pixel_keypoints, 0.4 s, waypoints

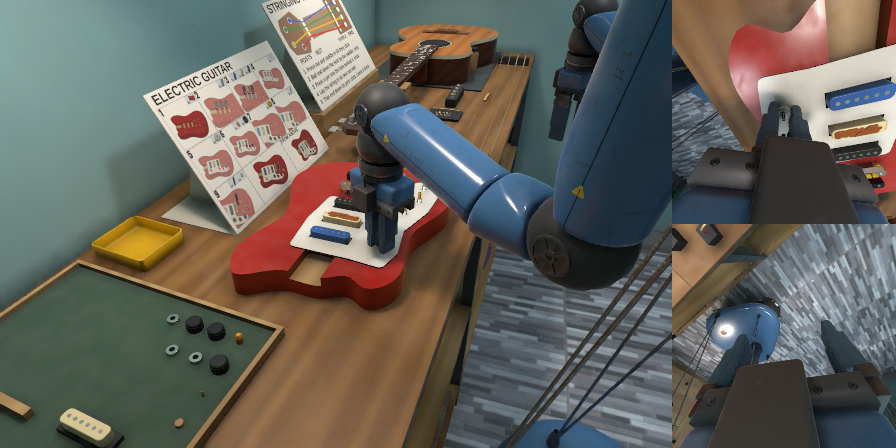R 492 -206 1015, 5 83 55, 74 -40 54, 94. L 74 27 791, 4 83 55, -64 -40 65, 17. Base. Camera 529, -4 -83 -55

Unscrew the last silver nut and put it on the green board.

R743268500 L544427500538524485550523516 B500500500
